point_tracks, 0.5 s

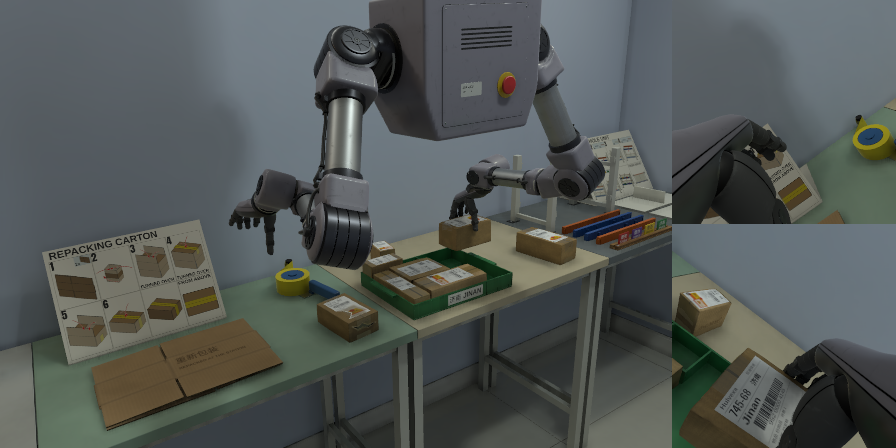R 415 -3 1718, 6 95 32, -48 -25 84, 83, tips 15 -1 125, 25 98 127, 5 95 125, -15 95 122, -39 99 105. L -183 30 1298, -9 83 56, 49 53 -70, 96, tips 15 12 123, 26 -105 124, 5 -106 125, -16 -106 122, -40 -102 103. Base. Camera 1548, -6 -95 -32
0: (464.1, 186.2, 1.680)
1: (474.8, 226.2, 1.675)
2: (452.9, 218.3, 1.762)
3: (0.015, -0.001, 0.125)
4: (0.025, 0.098, 0.127)
5: (0.005, 0.095, 0.125)
6: (-0.015, 0.095, 0.122)
7: (-0.039, 0.099, 0.105)
10: (260.6, 193.2, 1.231)
11: (269.2, 248.7, 1.258)
12: (250.8, 222.9, 1.339)
13: (0.015, 0.012, 0.123)
14: (0.026, -0.105, 0.124)
15: (0.005, -0.106, 0.125)
16: (-0.016, -0.106, 0.122)
17: (-0.040, -0.102, 0.103)
base: (0.000, 0.000, 0.000)

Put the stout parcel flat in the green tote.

0: (455.7, 190.2, 1.639)
1: (465.0, 230.6, 1.640)
2: (446.1, 223.5, 1.714)
3: (0.018, 0.043, 0.121)
4: (0.024, 0.077, 0.129)
5: (0.005, 0.079, 0.124)
6: (-0.014, 0.086, 0.122)
10: (260.6, 193.2, 1.231)
11: (269.3, 248.7, 1.258)
12: (250.8, 222.8, 1.339)
